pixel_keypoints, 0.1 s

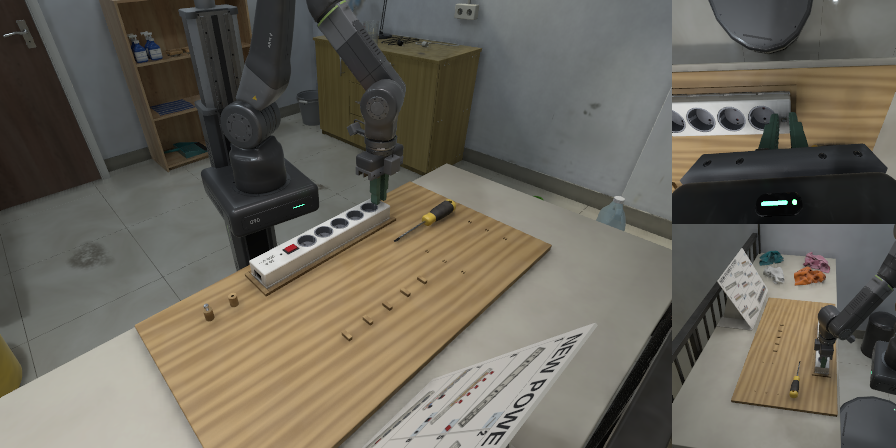R 101 -64 920, 4 82 58, 72 -42 56, 14. Base. Camera 556, -3 -82 -58

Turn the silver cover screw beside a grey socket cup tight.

R543388500539460504544456495 B500500500
